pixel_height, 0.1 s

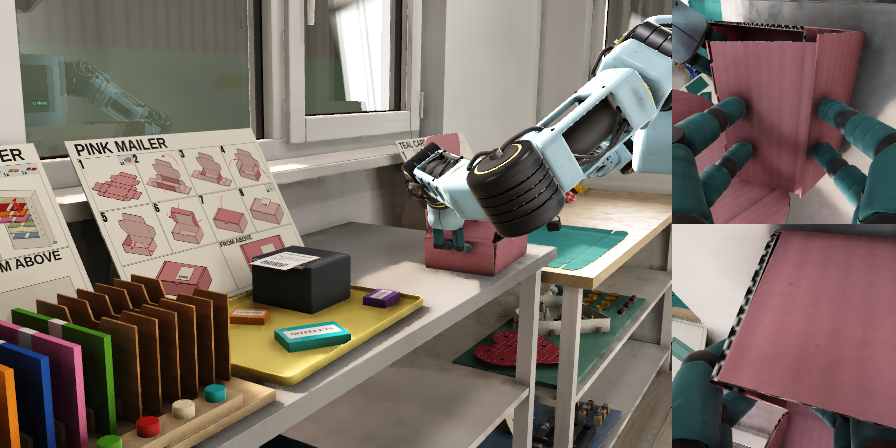R 336 308 1485, -41 74 54, -56 26 -78, 3, tips 19 -8 131, 19 10 130, -19 7 130, -19 -12 131. L 233 264 1298, 38 60 70, -29 80 -53, 49, tips 18 31 131, 19 -34 131, -19 -32 131, -19 30 131. Base. Camera 344, 0 19 98, 100 0 0

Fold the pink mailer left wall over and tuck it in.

R493234033501500499497t500529480i500464477m500473485r500546455 L460230080499500500493t500494499i500502499m500508499r500491498
